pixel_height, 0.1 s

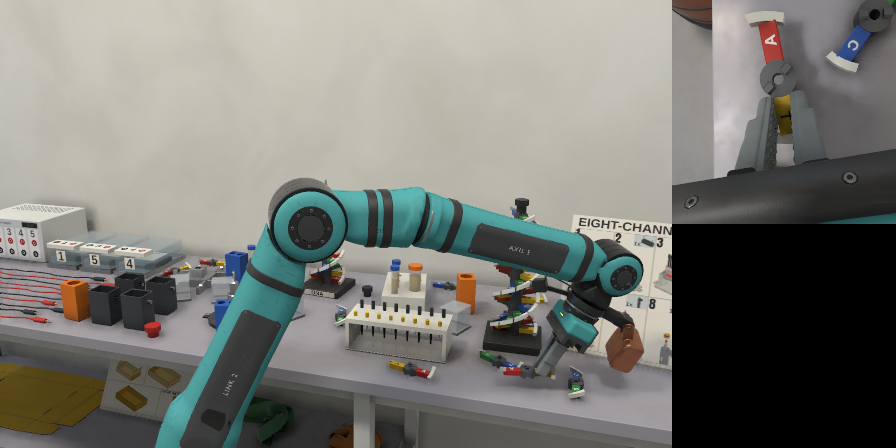R 380 544 1029, -46 89 5, 11 0 99, 13. Base. Camera 590, 0 25 97, 100 1 0

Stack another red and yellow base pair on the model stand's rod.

R535334103499503495487 B500500500
